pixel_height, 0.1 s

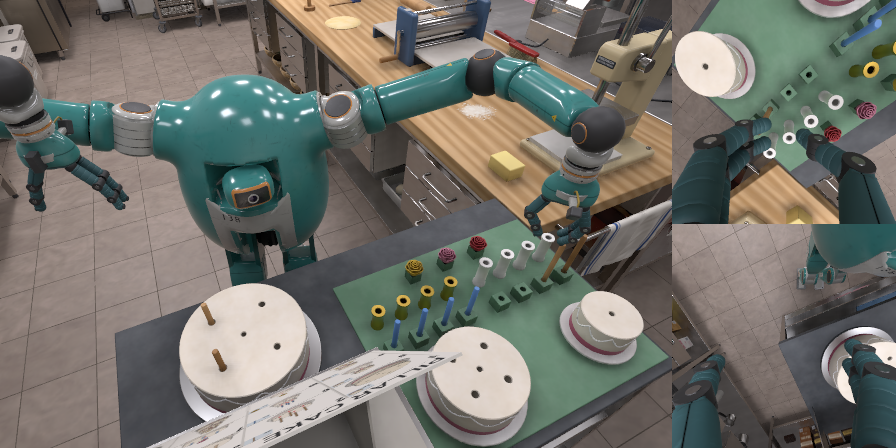R -490 489 558, 0 100 0, 100 0 8, 126, tips 0 -75 146, 12 74 147, -12 74 147. L 414 590 554, 3 100 -1, -93 3 36, 26, tips 0 22 145, 12 -22 146, -12 -21 146. Base. Camera 786, -2 71 71, 100 2 0

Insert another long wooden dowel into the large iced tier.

R079201297 L562233185500500499500t500500500i500500500m500499500
